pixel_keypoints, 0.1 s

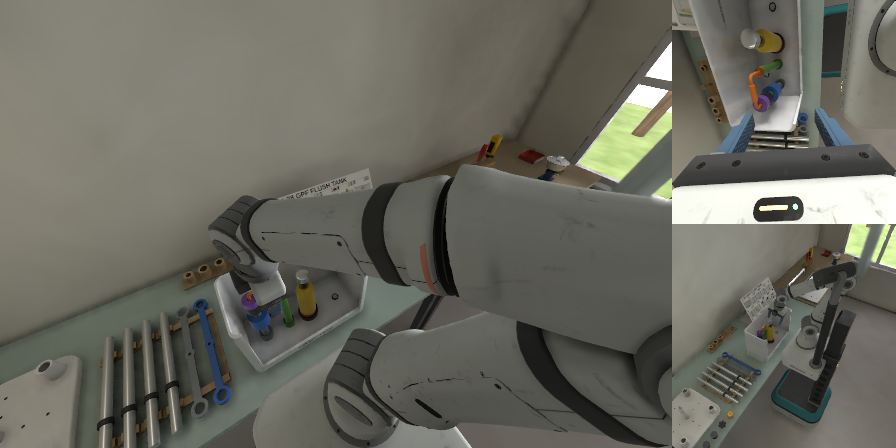R -139 136 497, -11 57 81, 51 74 -45, 80. Base. Head -32 45. Camera 848, 0 -71 -71

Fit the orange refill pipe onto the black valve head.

R422559498422568499440632497 B500500500 E501500
